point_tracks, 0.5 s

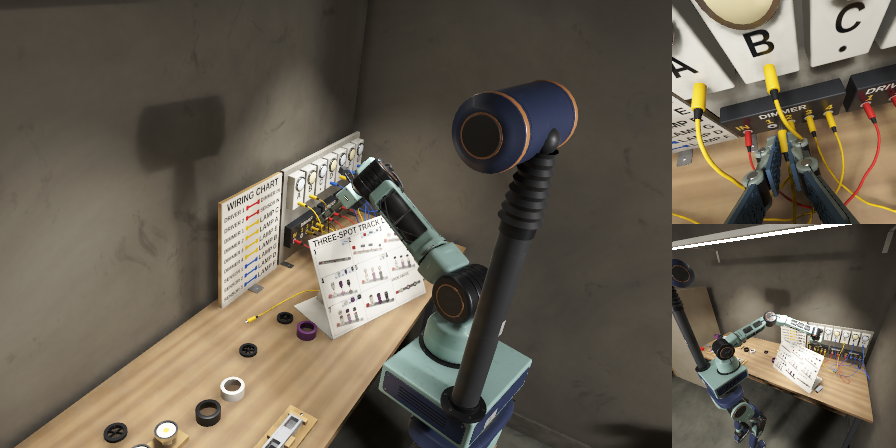R -41 -26 1827, -63 50 60, 46 -38 80, 10. Base. Camera 1036, 10 -87 -48
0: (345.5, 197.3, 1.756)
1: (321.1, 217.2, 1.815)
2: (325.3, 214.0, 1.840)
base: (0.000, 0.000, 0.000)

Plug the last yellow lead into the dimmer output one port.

0: (345.4, 197.3, 1.756)
1: (321.8, 216.6, 1.819)
2: (324.6, 214.5, 1.835)
